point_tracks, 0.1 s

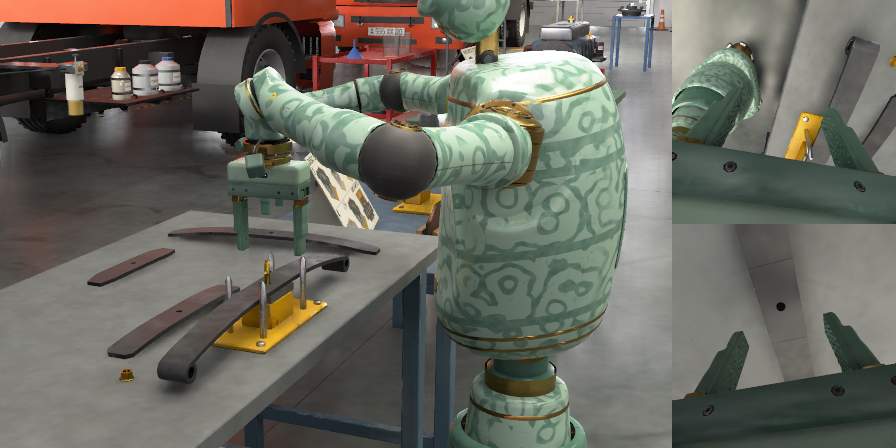R -143 -43 2288, 0 97 26, 31 -24 92, 75. L -94 29 1460, 2 97 25, -93 -8 36, 79. Base. Camera 619, 0 -97 -25
0: (271.1, 152.0, 2.257)
1: (264.2, 208.9, 2.244)
2: (279.7, 199.5, 2.331)
10: (267.4, 161.4, 1.430)
11: (239.5, 239.9, 1.478)
12: (301.7, 245.7, 1.442)
base: (0.000, 0.000, 0.000)

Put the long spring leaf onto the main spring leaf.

0: (269.7, 160.2, 2.261)
1: (263.2, 216.7, 2.251)
2: (277.9, 207.5, 2.333)
10: (267.4, 161.4, 1.430)
11: (239.4, 239.9, 1.478)
12: (301.6, 245.7, 1.443)
